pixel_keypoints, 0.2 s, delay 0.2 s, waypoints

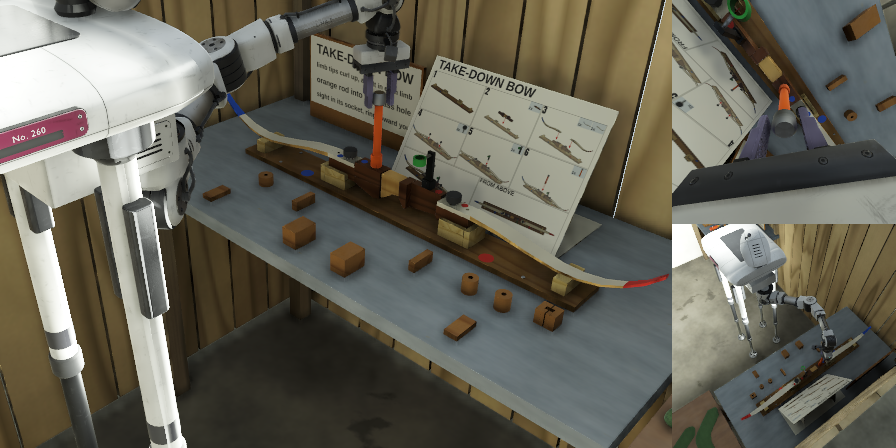R 93 -266 1632, -1 85 53, -93 19 -33, 40. Base. Camera 1682, 1 -85 -53

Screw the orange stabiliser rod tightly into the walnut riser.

R545234500545308509539322491 B500500500
